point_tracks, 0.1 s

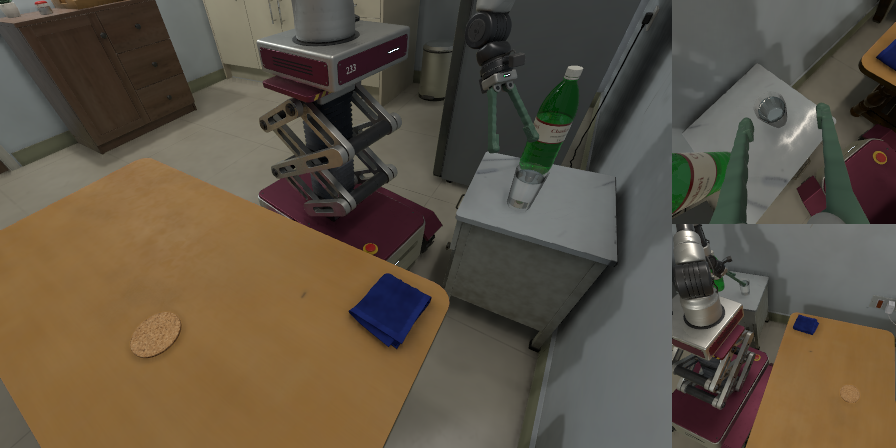R 417 -191 727, 27 96 8, -94 29 -20, 96. Camera 554, -8 -73 -68
0: (500.8, 90.6, 0.717)
1: (532.5, 135.8, 0.739)
2: (491.9, 147.3, 0.715)

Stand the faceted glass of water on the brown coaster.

0: (505.0, 92.5, 0.717)
1: (534.9, 136.8, 0.749)
2: (497.8, 149.8, 0.719)
